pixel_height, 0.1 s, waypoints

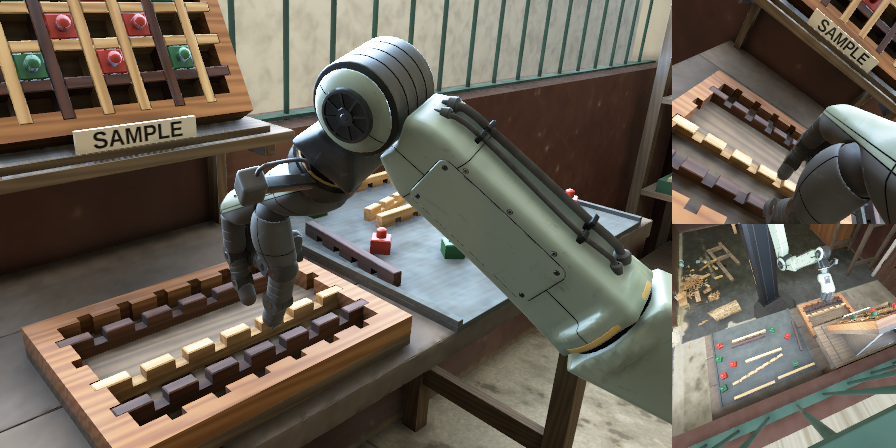R -68 298 529, -3 100 3, -61 -4 79, 13, tips 20 34 149, 21 80 150, 8 52 87, -13 49 77. Base. Camera 393, 1 37 93, 100 -3 0

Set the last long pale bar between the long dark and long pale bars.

R260299095501500500501t500500500i500499500m500500503r500500502
